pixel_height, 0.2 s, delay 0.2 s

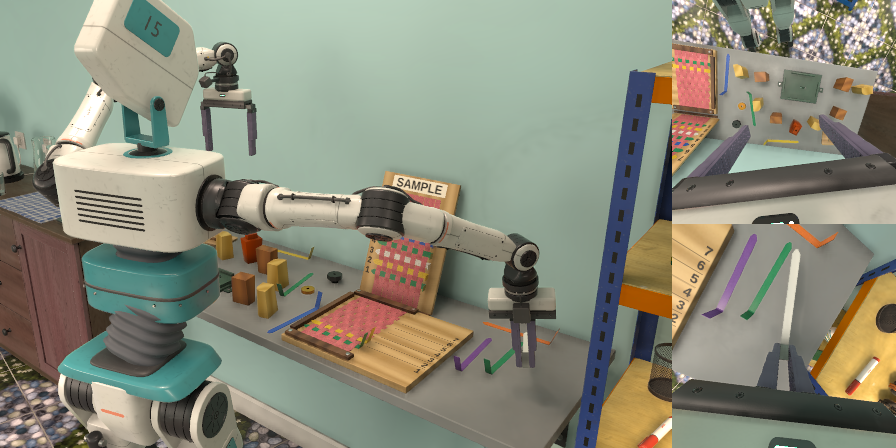R 396 729 1171, 17 98 8, 95 -14 -29, 15. L -298 409 1761, 0 100 0, -93 0 38, 128. Base. Camera 816, 0 34 94, 100 1 0

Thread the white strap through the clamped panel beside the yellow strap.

R488348092498429511495 L230148407 B500500500
